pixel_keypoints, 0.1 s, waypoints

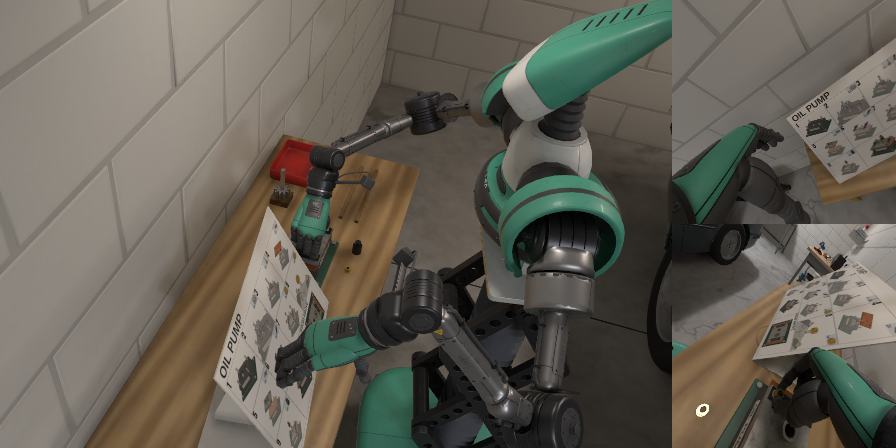R -50 66 1487, -10 73 67, -23 64 -73, 2, tips 16 34 124, 16 58 125, 6 43 70, -10 40 62, -21 39 57. L -16 215 943, -11 74 67, 99 14 0, 96, tips 15 12 123, 21 -106 124, 4 -106 125, -13 -107 122, -28 -104 102. Base. Camera 1132, 11 -74 -67

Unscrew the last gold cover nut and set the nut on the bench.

R482485500477540497478546501t500506498i501495498m500500499r500500499l501501499 L497639499527726500449709500 B500500500
